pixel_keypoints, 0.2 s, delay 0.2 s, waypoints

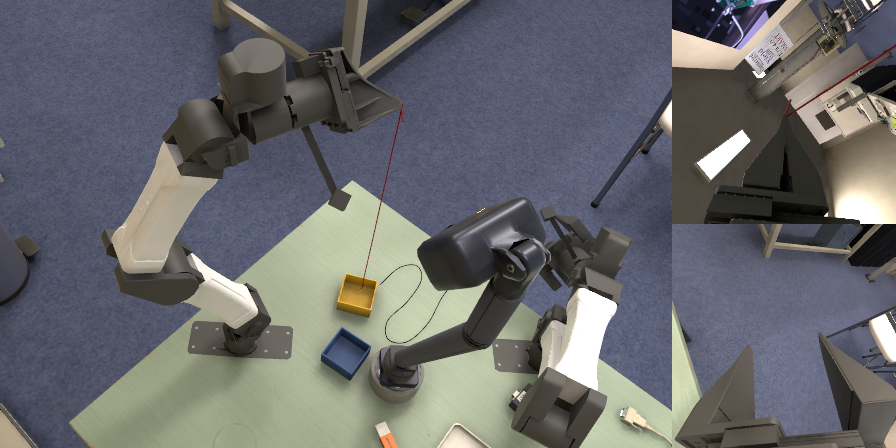R 420 10 1238, -10 -35 93, 74 -65 -16, 75. L 75 -154 788, 88 -37 29, -39 -22 89, 0. Camera 1106, 7 -57 -82

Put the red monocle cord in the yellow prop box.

R728540500 L473380514548341522555342523
